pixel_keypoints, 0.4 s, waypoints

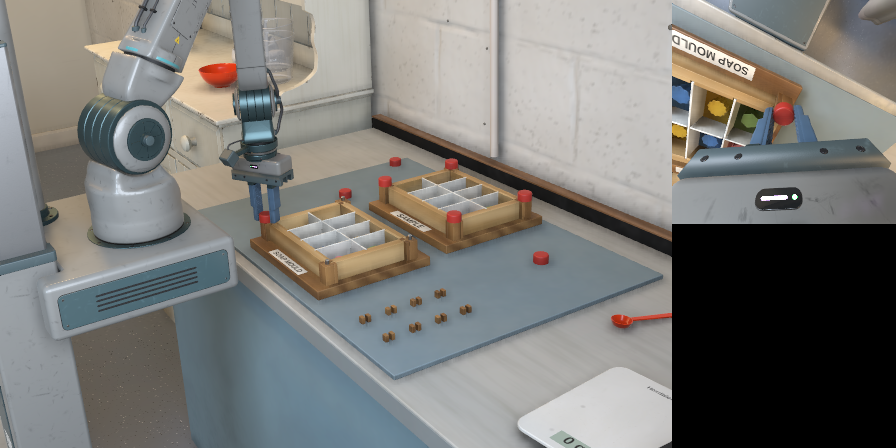R -133 -18 1757, 7 92 40, -86 -14 48, 27. Base. Camera 742, -5 -92 -39

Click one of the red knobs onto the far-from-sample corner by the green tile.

R425398501438488502422484499 B500500500
